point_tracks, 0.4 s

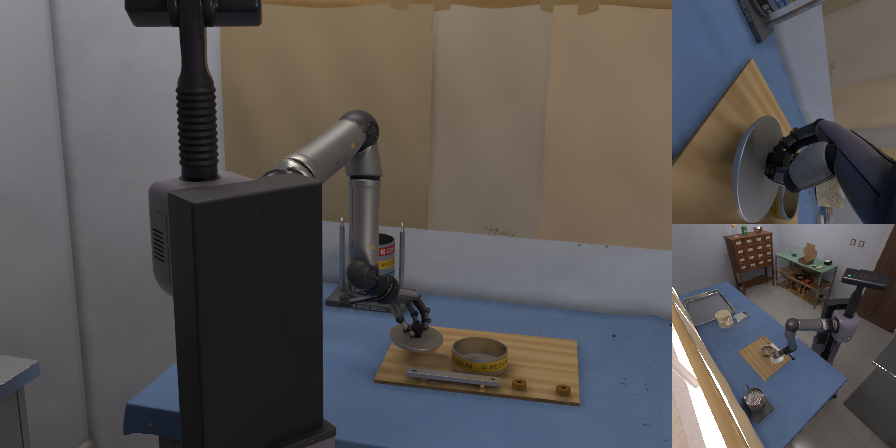R 174 233 1833, 40 91 10, 59 -34 73, 17, tips 13 25 104, 18 53 105, 3 57 105, -11 51 102. Base. Camera 800, 0 -96 -27
0: (392.8, 279.5, 1.821)
1: (409.6, 332.4, 1.819)
2: (418.4, 325.1, 1.847)
3: (0.013, 0.025, 0.104)
4: (0.018, 0.053, 0.105)
5: (0.003, 0.057, 0.105)
6: (-0.011, 0.051, 0.102)
base: (0.000, 0.000, 0.000)

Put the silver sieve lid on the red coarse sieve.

0: (392.8, 276.7, 1.819)
1: (411.5, 328.2, 1.823)
2: (416.8, 323.8, 1.839)
3: (0.014, 0.041, 0.098)
4: (0.018, 0.044, 0.101)
5: (0.004, 0.049, 0.102)
